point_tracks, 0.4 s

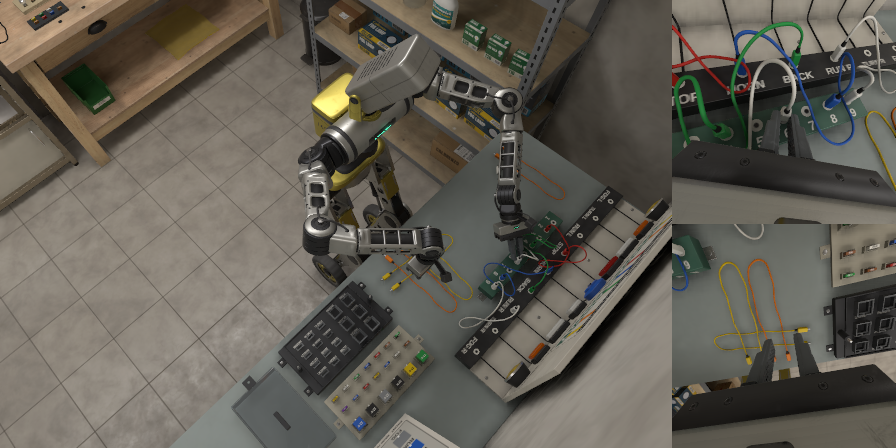R 256 139 1527, 5 45 89, -70 65 -29, 28. L 585 102 1669, 24 92 31, -96 28 -9, 12. Base. Camera 2469, -5 -44 -89
0: (425.9, 253.9, 1.420)
1: (426.8, 264.4, 1.534)
2: (416.2, 275.4, 1.521)
10: (511.2, 220.3, 1.631)
11: (511.5, 255.9, 1.667)
12: (520.6, 253.1, 1.670)
base: (0.000, 0.000, 0.000)

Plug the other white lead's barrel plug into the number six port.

0: (426.3, 254.6, 1.421)
1: (427.1, 265.0, 1.535)
2: (416.5, 275.9, 1.521)
10: (509.4, 224.0, 1.652)
11: (511.1, 258.4, 1.690)
12: (516.7, 256.7, 1.692)
